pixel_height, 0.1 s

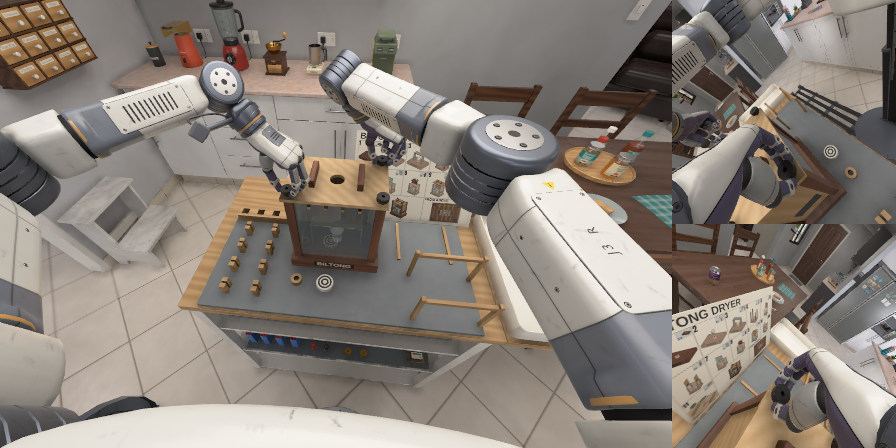R 118 379 539, 0 100 0, 100 0 4, 20, tips 14 29 124, 24 63 125, 6 63 125, -10 43 56, -22 42 51. L -111 379 425, 0 100 0, -95 0 31, 20, tips 14 -29 124, 24 -63 126, 6 -64 125, -10 -43 56, -22 -42 51. Base. Head 6 50. Camera 691, 0 76 65, 100 0 0

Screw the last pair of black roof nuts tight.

R381158312500487500487t499499500i500501500m500501500r500499500l501499501 L286188313500487500487t500501500i500499500m500499500r500500500l501501501
